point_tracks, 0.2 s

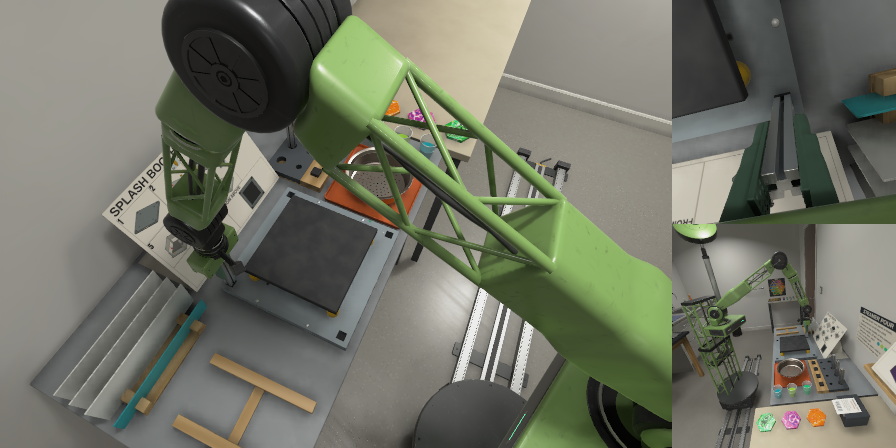R -265 115 925, -2 53 85, -43 76 -49, 19. Base. Camera 938, 2 -53 -84
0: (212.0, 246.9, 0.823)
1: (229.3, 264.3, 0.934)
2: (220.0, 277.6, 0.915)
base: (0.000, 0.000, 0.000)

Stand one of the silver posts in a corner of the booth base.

0: (213.3, 249.0, 0.832)
1: (228.0, 269.3, 0.938)
2: (223.3, 276.1, 0.928)
